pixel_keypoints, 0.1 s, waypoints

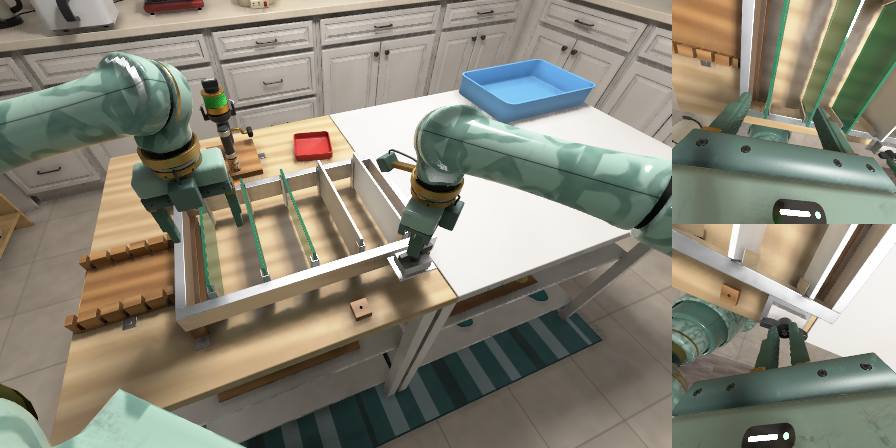R 139 37 526, 0 67 74, 52 -63 57, 15. L -205 3 485, 1 67 74, 94 -26 23, 86. Base. Camera 542, -1 -67 -74

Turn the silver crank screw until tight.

R594454500582543497576519503 L342410499404488500336514501 B500500500
